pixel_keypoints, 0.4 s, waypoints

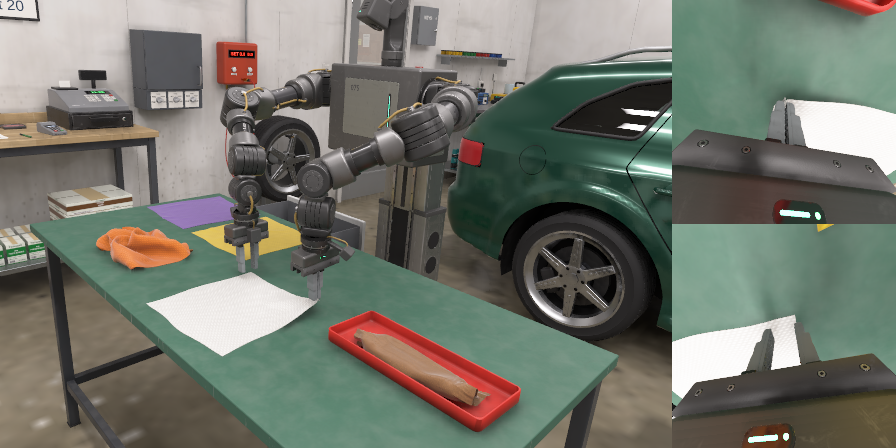R -237 113 1415, -1 96 28, 73 -19 66, 30. L -50 165 1233, -4 92 39, -72 25 -65, 2. Base. Camera 1389, 5 -95 -31

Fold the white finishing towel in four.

R411506504404573503419566503 L479534500475604502480601498 B500500500
